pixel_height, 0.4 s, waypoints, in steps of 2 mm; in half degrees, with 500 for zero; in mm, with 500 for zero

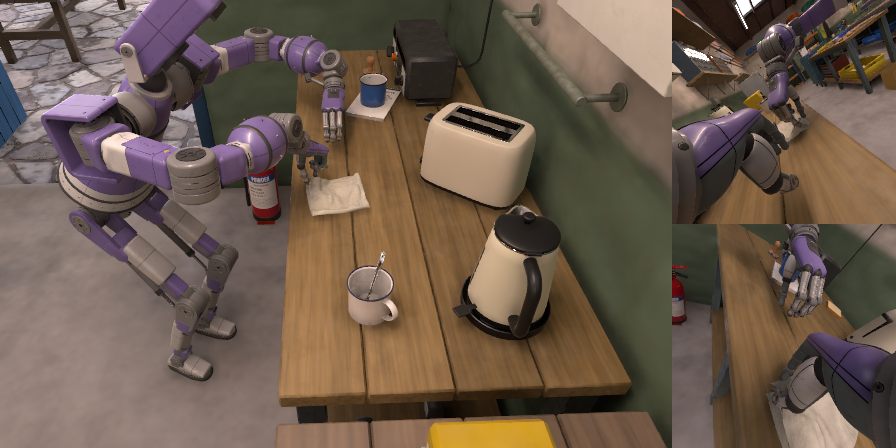R -82 797 1115, -3 100 -4, 65 5 76, 10, tips 15 29 124, 15 65 126, 6 44 71, -10 40 65. L -31 767 1273, 0 94 -35, 0 35 94, 40, tips 15 -19 124, 21 -74 125, 4 -75 125, -12 -75 121. Camera 1691, -1 66 75, 100 2 0

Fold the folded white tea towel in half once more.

R310168458501500499501t500499500i500500499m500500503r500500500 L329135462500500500501t500501500i500500500m500500500r500501500
